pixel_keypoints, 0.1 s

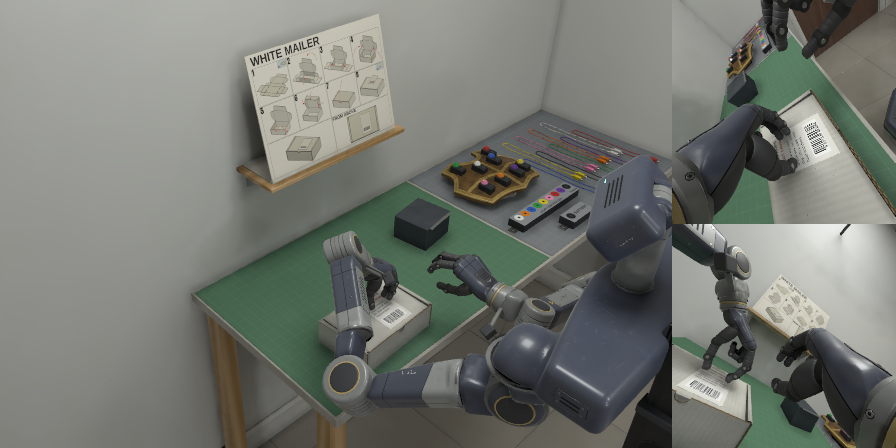R 231 119 1584, -61 9 79, -38 -90 -20, 27, tips 15 26 124, 24 67 125, 6 67 126, -10 41 66, -21 39 60. L 103 176 1643, 0 80 60, -67 44 -60, 37, tips 14 -20 124, 24 -72 125, 6 -72 125, -10 -40 66, -22 -39 60. Base. Camera 1952, 1 -81 -58

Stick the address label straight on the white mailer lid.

R651553509613568508607545509t500500500i500500500m500500500r500500500l501500499 L545558502537625503550608500t501499500m500499500r500500500l500500500 B500500500
